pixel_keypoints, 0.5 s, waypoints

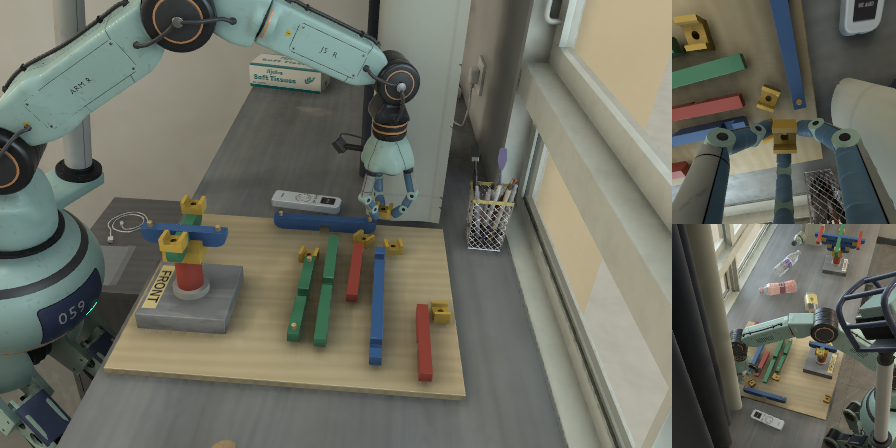R 90 -30 1127, -2 84 54, 74 -35 57, 28, tips 0 -21 147, 20 12 147, -19 11 146. Base. Camera 1466, 3 -84 -54

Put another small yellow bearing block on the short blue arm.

R482362387471461403490461383t500503500i497498499m501499500 B500500500
